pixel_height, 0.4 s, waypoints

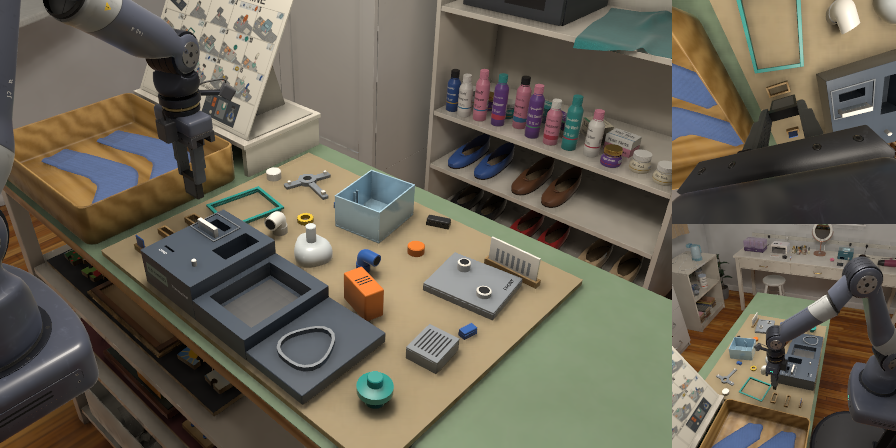R -268 583 1045, 0 100 1, 70 0 -71, 39. Base. Camera 716, -1 56 83, 100 2 0

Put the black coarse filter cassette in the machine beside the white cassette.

R207182149500500501495 B500500500
